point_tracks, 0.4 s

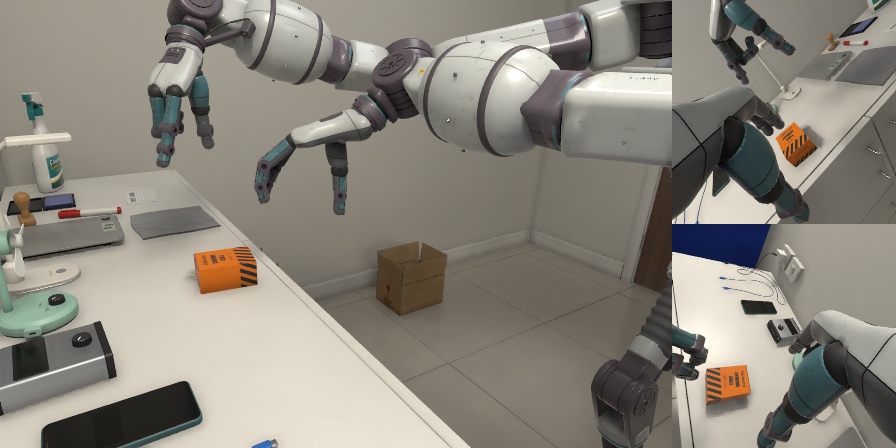R -250 -128 772, 2 93 36, -24 35 -90, 83, tips 21 -12 152, 21 127 153, 9 54 93. L -57 -45 798, -23 94 26, 96 18 22, 112, tips 21 9 153, 30 -124 155, 6 -124 155. Camera 374, 1 -94 -35
0: (175.6, 71.5, 0.729)
1: (201.4, 140.9, 0.818)
2: (168.4, 153.4, 0.726)
3: (0.021, -0.012, 0.152)
4: (0.021, 0.127, 0.153)
5: (0.009, 0.054, 0.093)
10: (317.5, 128.3, 0.767)
11: (338.5, 204.1, 0.813)
12: (263.9, 189.5, 0.784)
13: (0.021, 0.009, 0.153)
14: (0.030, -0.124, 0.155)
15: (0.006, -0.124, 0.155)

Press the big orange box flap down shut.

0: (175.5, 72.2, 0.730)
1: (201.6, 141.4, 0.820)
2: (168.2, 154.2, 0.726)
3: (0.021, -0.013, 0.153)
4: (0.021, 0.130, 0.153)
10: (317.5, 128.5, 0.767)
11: (341.0, 204.4, 0.814)
12: (262.6, 189.8, 0.783)
13: (0.021, 0.013, 0.152)
14: (0.030, -0.130, 0.153)
15: (0.006, -0.130, 0.154)
